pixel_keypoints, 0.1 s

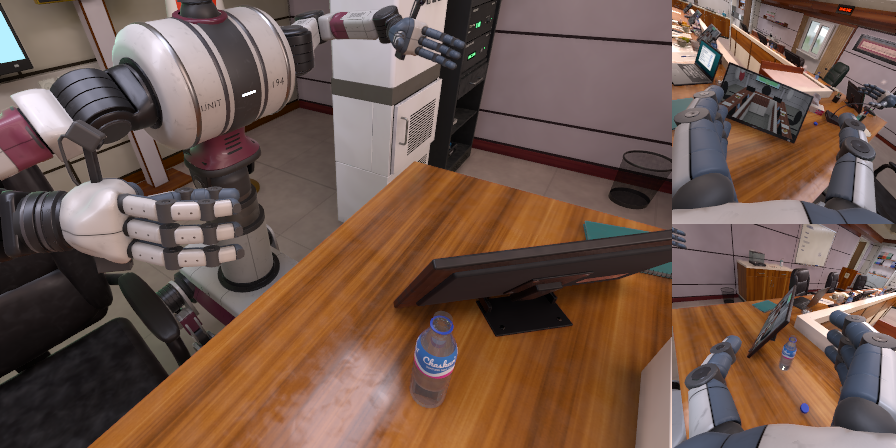R -122 -14 396, 96 -7 25, 26 34 -90, 102, tips 0 -61 146, 23 58 147, 0 58 147, -23 58 147. L 207 -394 813, 28 63 -73, -93 -1 -36, 126, tips 0 76 145, 23 -74 147, 0 -74 147, -23 -74 147. Camera 611, -4 -79 -61

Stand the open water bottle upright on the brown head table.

R306523555418495541422563569t500501500i500499500m500499500r500499500 L568218500
